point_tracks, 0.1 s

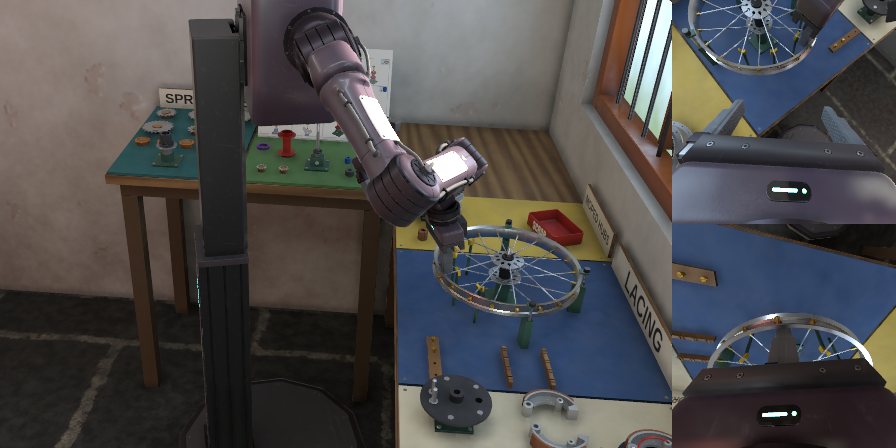R 237 91 1564, 13 84 52, -21 -49 85, 0. L 135 -60 1668, 42 91 -2, -72 32 -61, 110. Base. Camera 952, 4 -87 -50
0: (442.6, 218.1, 1.501)
1: (447.4, 268.2, 1.555)
2: (444.3, 263.2, 1.572)
10: (372.0, 149.1, 1.671)
11: (374.7, 205.5, 1.628)
12: (413.2, 188.2, 1.707)
base: (0.000, 0.000, 0.000)

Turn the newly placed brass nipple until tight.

0: (443.8, 220.8, 1.497)
1: (448.6, 270.8, 1.551)
2: (445.0, 265.6, 1.568)
10: (371.9, 149.1, 1.671)
11: (374.6, 205.5, 1.628)
12: (413.1, 188.2, 1.708)
